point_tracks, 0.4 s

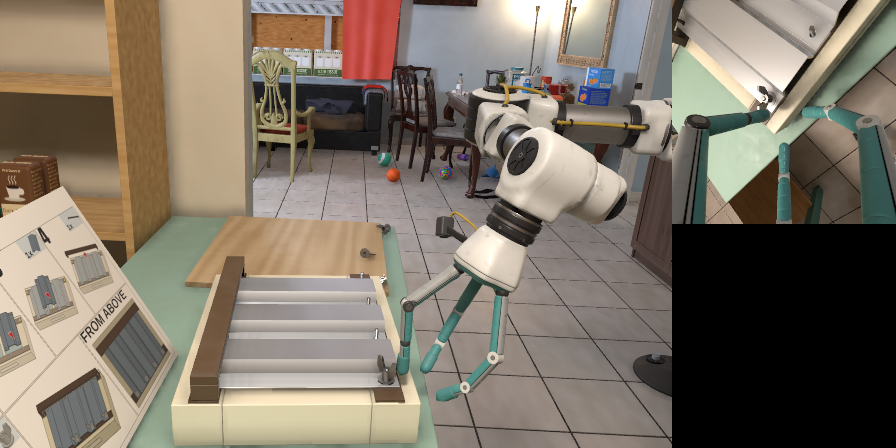R 110 188 708, -45 87 22, 88 38 29, 50, tips 0 -28 198, 29 17 199, -29 17 199. Base. Camera 483, 4 -95 -32
0: (470.6, 292.8, 0.681)
1: (398.8, 364.3, 0.698)
2: (445.7, 381.4, 0.718)
3: (0.000, -0.028, 0.198)
4: (0.029, 0.017, 0.199)
5: (-0.029, 0.017, 0.199)
base: (0.000, 0.000, 0.000)

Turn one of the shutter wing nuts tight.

0: (453.2, 292.6, 0.682)
1: (380.1, 363.4, 0.697)
2: (430.9, 381.9, 0.719)
3: (0.000, -0.036, 0.199)
4: (0.029, 0.016, 0.199)
